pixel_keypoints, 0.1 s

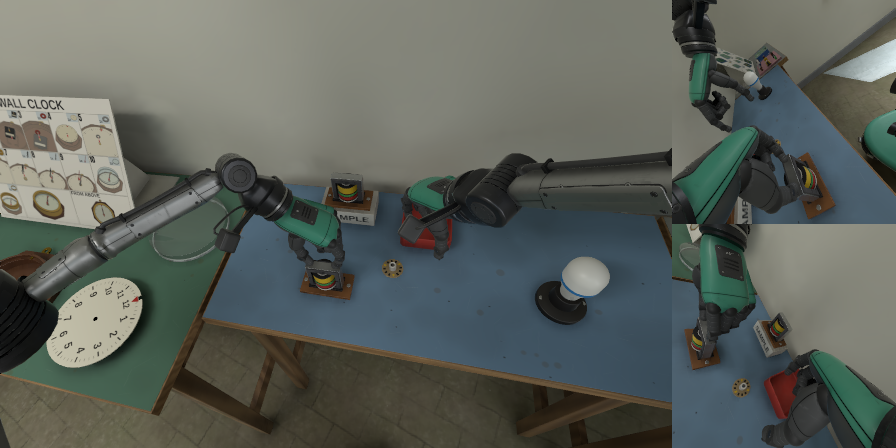R 146 13 582, 11 59 80, -40 -71 58, 53, tips 15 0 124, 15 93 125, 6 44 74, -10 40 66, -21 39 59. L -25 67 620, 10 62 78, -98 -9 20, 18, tips 15 -23 124, 16 -70 125, 7 -43 72, -10 -41 65, -21 -39 59. Base. Camera 617, -10 -60 -79

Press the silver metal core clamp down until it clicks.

R592436500597533503575489498t500501500i500499500m500500500r500500500l500500500 L474490492473551494497555492t500502500i500497500m500500502r500500501l500500501 B500500500
